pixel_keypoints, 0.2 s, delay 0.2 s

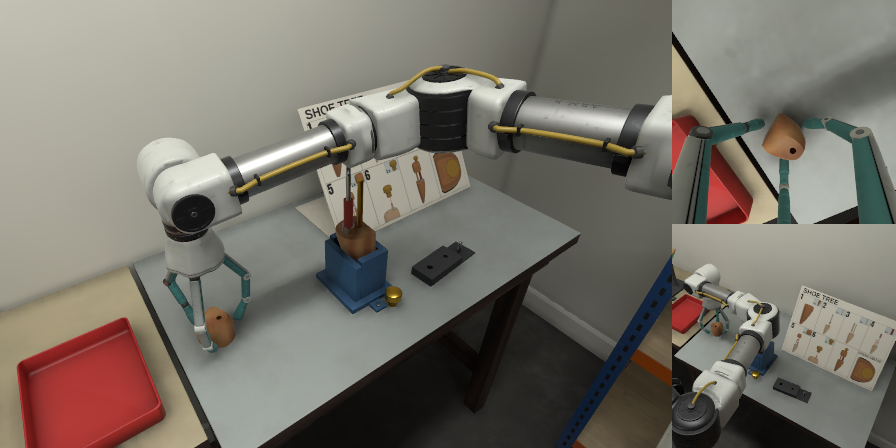R -203 171 702, 1 81 59, 92 22 -31, 68, tips 0 -40 200, 35 20 200, -35 20 200. Base. Camera 577, -1 -81 -59

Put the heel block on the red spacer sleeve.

R365572500360640498399661502t500506499i493497499m506496499 B500500500
